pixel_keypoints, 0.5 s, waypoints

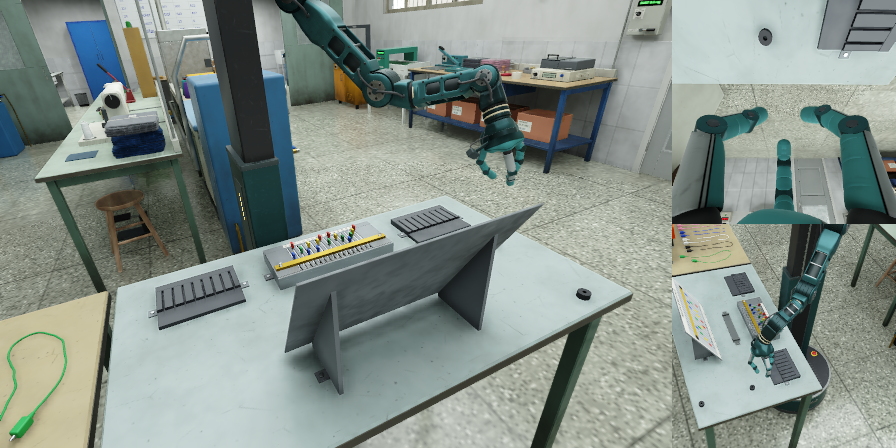R 444 -131 950, 38 72 58, 3 -63 77, 46, tips 0 -31 152, 27 16 152, -27 16 153. Base. Camera 1375, -6 -88 -48

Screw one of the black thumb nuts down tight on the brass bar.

R675358458680436441655423453t500499500i500500500m500500500
